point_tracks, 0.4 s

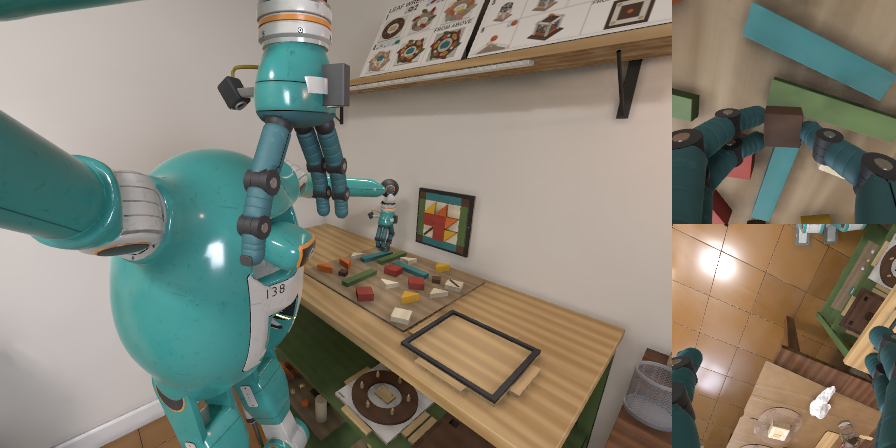R -33 -3 304, 0 96 29, 39 -26 88, 126, tips 0 -75 146, 12 74 147, -12 74 147. L 199 89 1280, -2 96 27, 60 -20 78, 25, tips 0 20 145, 12 -22 146, -12 -22 146. Base. Camera 534, 0 -96 -28
0: (295.8, 83.3, 0.270)
1: (252.9, 243.8, 0.240)
2: (331.3, 203.4, 0.368)
3: (0.000, -0.075, 0.146)
4: (0.012, 0.074, 0.147)
5: (-0.012, 0.074, 0.147)
10: (386.3, 216.2, 1.248)
11: (387.0, 243.7, 1.297)
12: (381.7, 246.5, 1.262)
13: (0.000, 0.020, 0.145)
14: (0.012, -0.022, 0.146)
15: (-0.012, -0.022, 0.146)
base: (0.000, 0.000, 0.000)

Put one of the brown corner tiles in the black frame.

0: (295.8, 83.4, 0.270)
1: (252.8, 244.0, 0.240)
2: (331.3, 203.5, 0.368)
10: (401.9, 224.2, 1.127)
11: (400.5, 255.3, 1.167)
12: (396.4, 257.2, 1.144)
13: (0.000, 0.010, 0.142)
14: (0.012, -0.013, 0.144)
15: (-0.012, -0.013, 0.144)
